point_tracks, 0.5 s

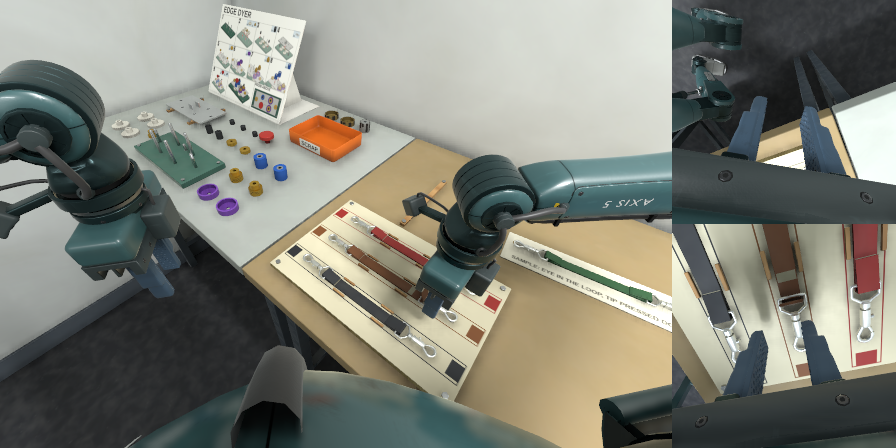R 155 115 438, 0 70 72, 67 -53 52, 32. L -216 64 365, 0 70 71, -19 -70 69, 32. Base. Camera 446, 0 -70 -71
0: (461.4, 248.8, 0.352)
1: (428.0, 310.6, 0.424)
2: (444.6, 287.6, 0.451)
10: (112.5, 201.9, 0.279)
11: (168.9, 257.1, 0.383)
12: (159.8, 291.1, 0.347)
base: (0.000, 0.000, 0.000)

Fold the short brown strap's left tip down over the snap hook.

0: (428.2, 235.8, 0.366)
1: (401.6, 297.8, 0.438)
2: (419.2, 276.2, 0.466)
10: (112.7, 202.0, 0.279)
11: (168.9, 257.2, 0.383)
12: (159.7, 291.1, 0.347)
